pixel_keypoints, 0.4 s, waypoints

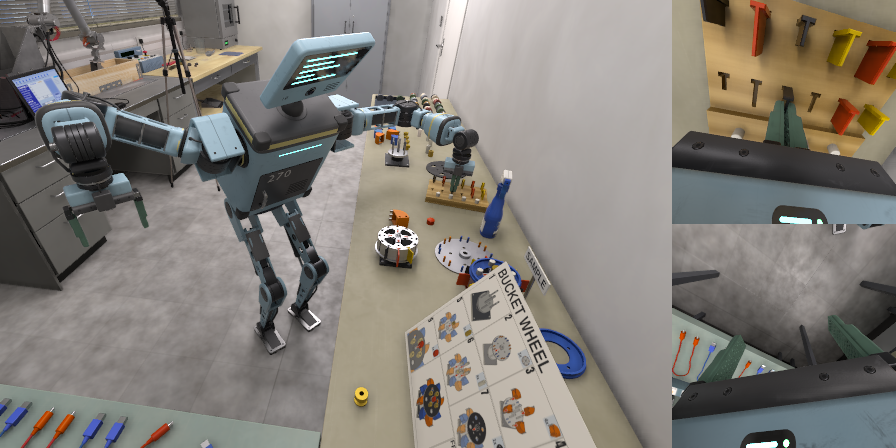R -498 15 775, -3 82 56, 77 -34 54, 110. L 485 -148 1416, -3 82 57, 95 20 -24, 3. Base. Camera 708, 3 -82 -57

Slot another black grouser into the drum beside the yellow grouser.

L625388472619431475617430473 B500500500
